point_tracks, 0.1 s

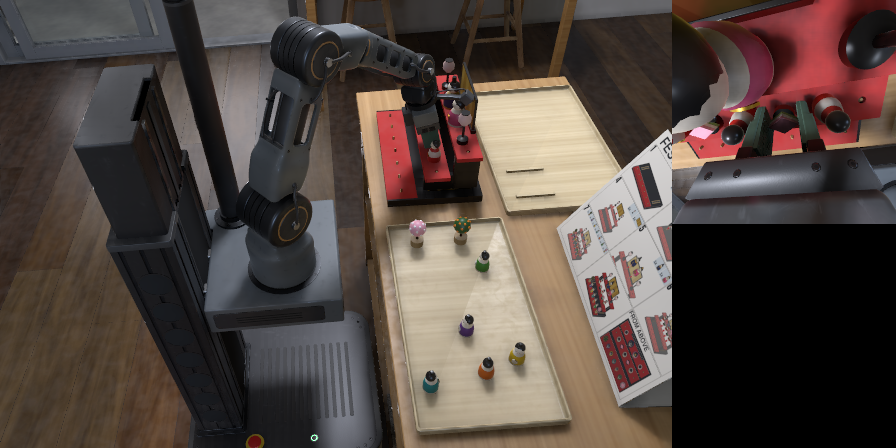R 224 -207 1389, 30 66 68, 3 71 -70, 31. Base. Camera 962, -6 -70 -72
0: (419.1, 94.5, 1.307)
1: (428.1, 129.1, 1.407)
2: (431.1, 142.3, 1.371)
base: (0.000, 0.000, 0.000)

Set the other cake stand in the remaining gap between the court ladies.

0: (419.0, 96.0, 1.310)
1: (428.2, 131.2, 1.408)
2: (430.8, 142.9, 1.376)
